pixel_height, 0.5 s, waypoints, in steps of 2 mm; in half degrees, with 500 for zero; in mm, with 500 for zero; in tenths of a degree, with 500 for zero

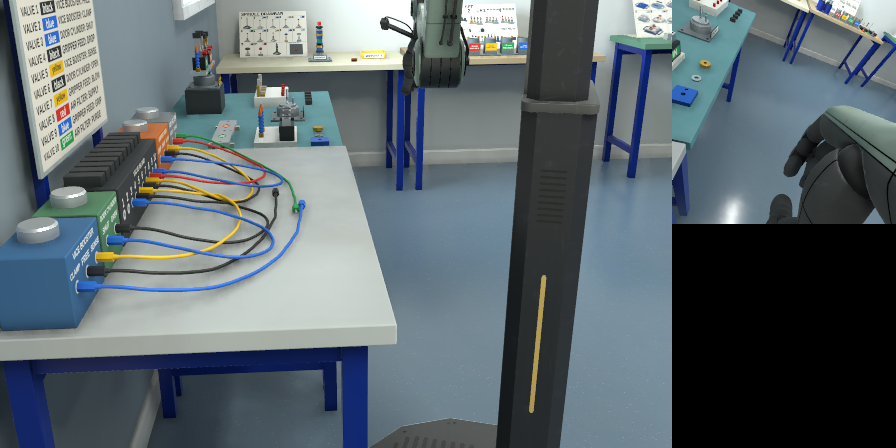R 183 345 1903, -21 98 -2, 26 7 96, 12, tips 22 34 129, 23 78 131, 8 52 89, -14 48 80. Base. Camera 1357, 0 35 94, 100 1 0

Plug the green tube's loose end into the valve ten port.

R406095506500500501500t500500500i500500500m500500500r500500500 B500500644
